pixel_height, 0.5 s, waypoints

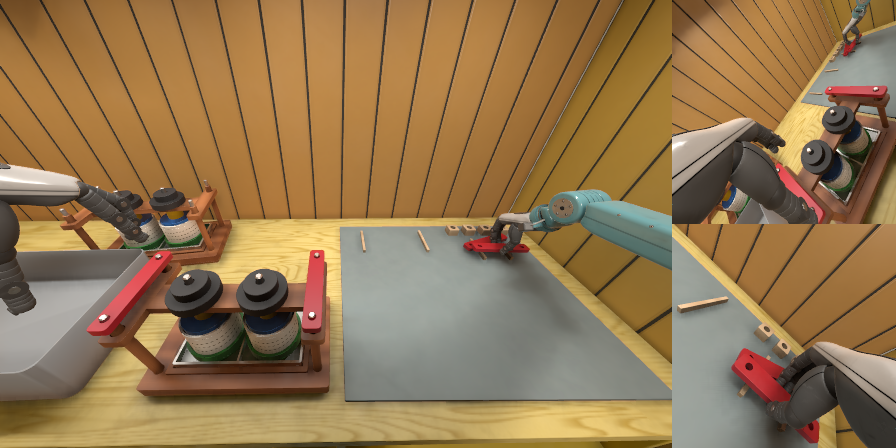R 478 435 493, 0 100 -1, -1 1 100, 21, tips 15 28 124, 21 64 126, 4 64 125. L -281 181 180, 0 100 1, -32 1 -95, 94, tips 15 8 124, 21 -101 126, 4 -101 126. Base. Head -8 36. Camera 484, 0 59 81, 100 0 0

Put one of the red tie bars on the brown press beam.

R489218184500436501485t503530488i499480493m500490496 L085260303500500500501t500500500i500500500m500500500 B500500500
